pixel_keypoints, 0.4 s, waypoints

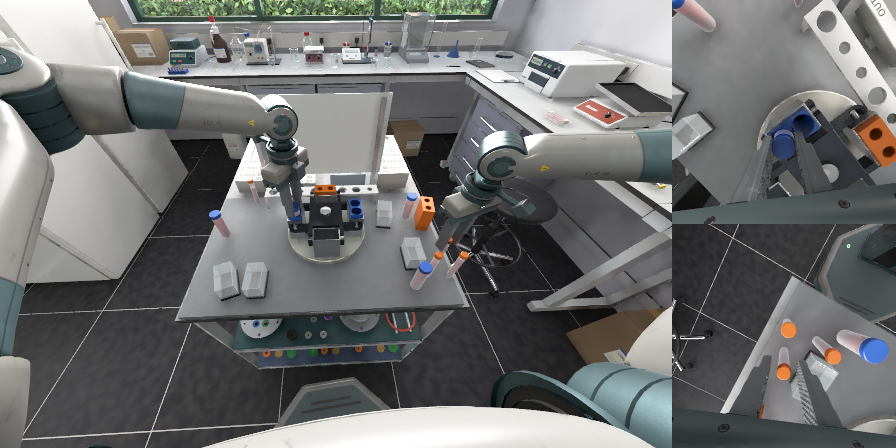R 300 48 602, 0 66 75, -92 29 -26, 36. L -121 -44 651, 0 67 75, 46 -66 59, 29. Base. Camera 599, 0 -66 -75

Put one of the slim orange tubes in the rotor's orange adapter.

R629478500613523492606527508 L451425500463466507451486493 B500500500
